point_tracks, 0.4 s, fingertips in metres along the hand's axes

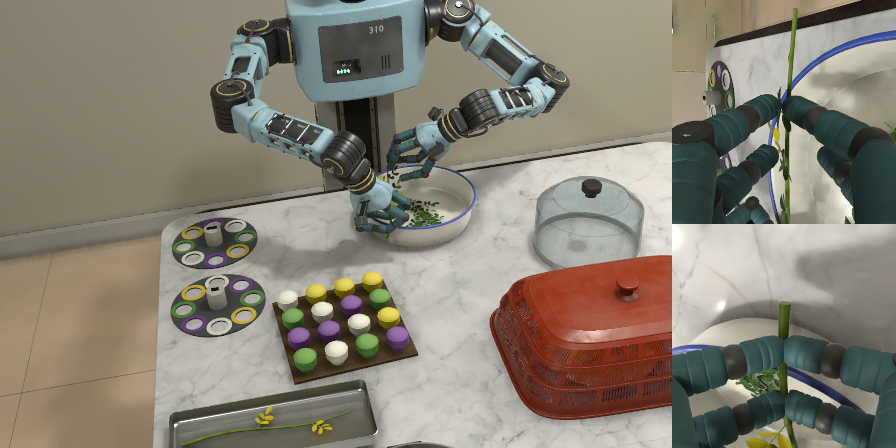R 115 7 1686, 46 63 62, -87 18 47, 0, tips 19 -6 109, 19 6 109, -19 6 109, -19 -6 109. L 130 -133 1785, -74 45 49, 67 53 52, 1, tips 19 6 131, 19 -10 132, -19 -11 131, -19 31 131. Base. Camera 1786, -9 -82 -57
0: (365.3, 187.9, 1.612)
1: (395.4, 225.6, 1.682)
2: (386.6, 227.2, 1.691)
3 thumb: (0.019, -0.006, 0.109)
4 index: (0.019, 0.006, 0.109)
5 middle: (-0.019, 0.006, 0.109)
6 ring: (-0.019, -0.006, 0.109)
10: (439.2, 133.8, 1.726)
11: (397.8, 164.5, 1.791)
12: (391.8, 159.1, 1.780)
13 thumb: (0.019, 0.006, 0.131)
14 index: (0.019, -0.010, 0.132)
15 middle: (-0.019, -0.011, 0.131)
16 ring: (-0.019, 0.031, 0.131)
base: (0.000, 0.000, 0.000)

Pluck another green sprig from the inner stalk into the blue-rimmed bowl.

0: (365.6, 188.4, 1.613)
1: (395.7, 226.0, 1.682)
2: (386.7, 227.7, 1.692)
3 thumb: (0.019, 0.001, 0.103)
4 index: (0.019, -0.004, 0.100)
5 middle: (-0.019, -0.004, 0.101)
6 ring: (-0.019, 0.003, 0.102)
10: (438.6, 134.8, 1.719)
11: (396.7, 162.8, 1.788)
12: (390.9, 158.9, 1.774)
13 thumb: (0.018, 0.001, 0.128)
14 index: (0.019, -0.002, 0.129)
15 middle: (-0.019, -0.012, 0.131)
16 ring: (-0.019, 0.030, 0.131)
